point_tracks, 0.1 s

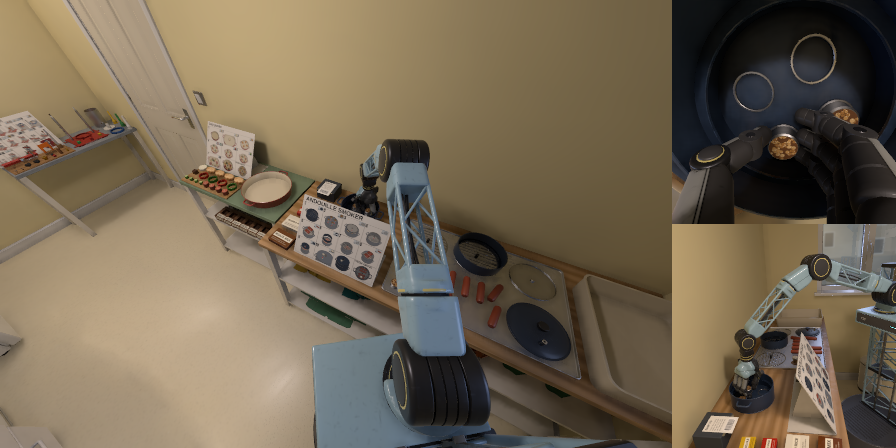R 175 -73 1281, 6 64 76, -49 -65 58, 32, tips 0 -28 176, 30 22 177, 0 26 178, -30 26 179. Base. Camera 933, 0 -67 -74
0: (366.7, 194.6, 1.190)
1: (368.2, 213.0, 1.266)
2: (363.0, 207.4, 1.296)
3: (0.000, -0.028, 0.176)
4: (0.030, 0.022, 0.177)
5: (0.000, 0.026, 0.178)
6: (-0.030, 0.026, 0.179)
base: (0.000, 0.000, 0.000)

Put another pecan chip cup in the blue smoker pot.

0: (366.3, 194.8, 1.190)
1: (368.1, 213.3, 1.266)
2: (362.8, 207.7, 1.297)
3: (0.000, -0.029, 0.176)
4: (0.030, 0.023, 0.177)
5: (0.000, 0.027, 0.178)
6: (-0.030, 0.027, 0.178)
